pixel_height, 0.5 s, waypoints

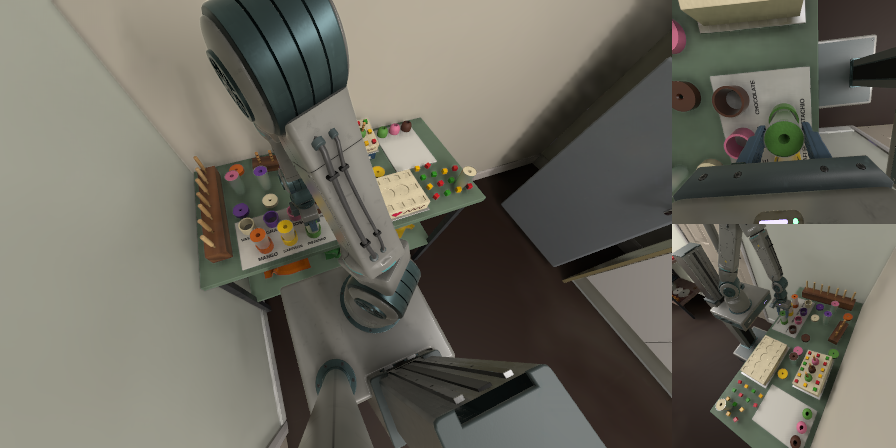R -80 644 367, 7 100 2, 33 0 -94, 50. Base. Camera 733, 0 88 48, 100 0 0

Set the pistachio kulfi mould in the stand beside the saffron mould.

R311220088500500500515 B500500500
